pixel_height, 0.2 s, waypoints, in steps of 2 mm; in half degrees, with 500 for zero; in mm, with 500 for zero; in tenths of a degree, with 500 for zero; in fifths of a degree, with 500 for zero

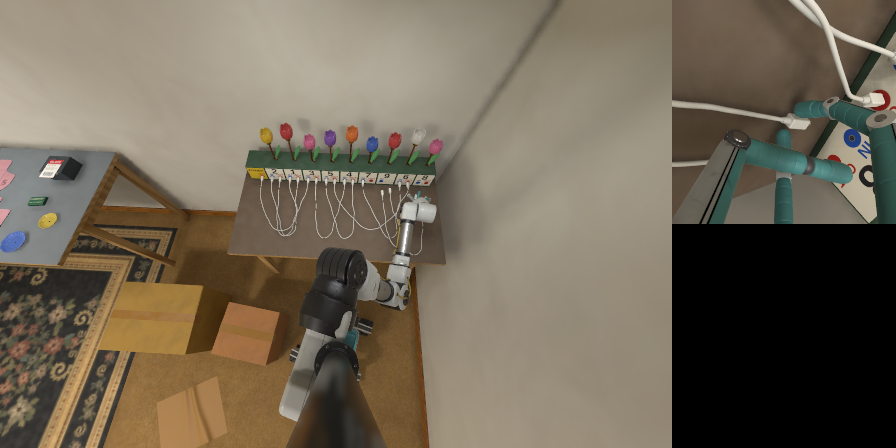R 417 1132 634, 16 76 63, 19 -65 74, 46, tips 0 54 154, 15 9 200, -15 8 200. Base. Head -72 66. Camera 1991, 0 91 40, 100 0 0

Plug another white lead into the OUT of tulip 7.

R414200428500500500501t500499500i500500500m500501501 B500500500
